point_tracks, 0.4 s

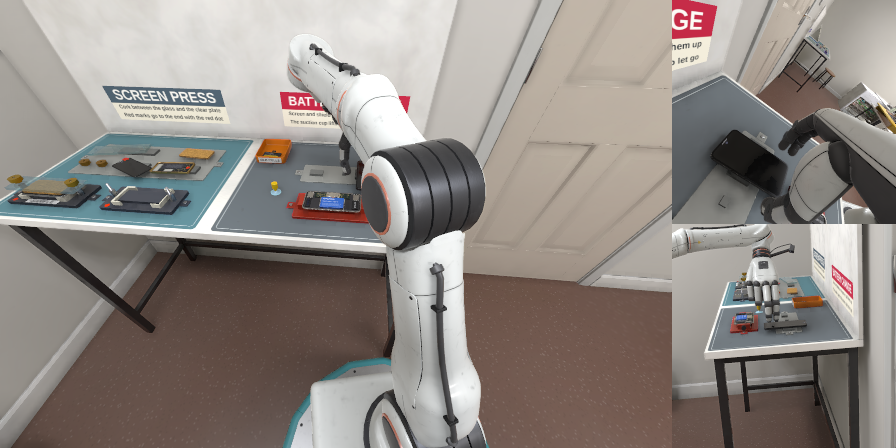R 85 -150 706, 1 71 70, 100 6 -8, 85, tips 22 14 177, 33 119 178, 9 121 178, -14 57 94, -30 55 85. Camera 454, 0 -71 -71
0: (369.1, 126.2, 0.622)
1: (346.6, 167.9, 0.710)
2: (384.9, 169.5, 0.702)
3: (0.022, 0.014, 0.177)
4: (0.033, 0.119, 0.178)
5: (0.009, 0.121, 0.178)
6: (-0.014, 0.057, 0.094)
7: (-0.030, 0.055, 0.085)

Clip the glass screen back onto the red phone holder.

0: (371.2, 125.6, 0.625)
1: (350.6, 167.2, 0.714)
2: (384.9, 168.5, 0.706)
3: (0.022, 0.019, 0.177)
4: (0.033, 0.116, 0.178)
5: (0.009, 0.117, 0.178)
6: (-0.014, 0.057, 0.092)
7: (-0.030, 0.055, 0.084)
